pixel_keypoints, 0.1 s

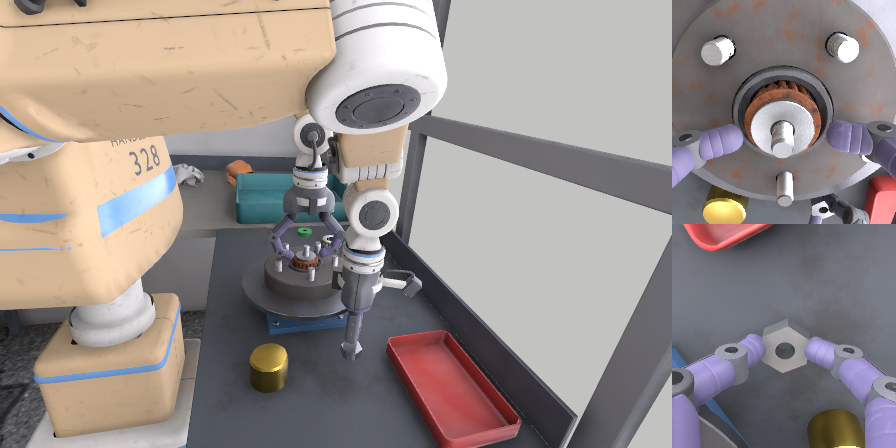R 26 193 545, -8 92 38, -19 36 -91, 23, tips 0 -19 145, 0 20 146. L -57 66 654, -8 92 38, 96 -3 27, 48, tips 0 33 130, 0 -32 131. Base. Camera 427, 8 -92 -38

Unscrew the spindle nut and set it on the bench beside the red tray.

R522601515516684502513703527t500530484i500457475 L473461500487548500452551500t500500500i500500500 B500500500
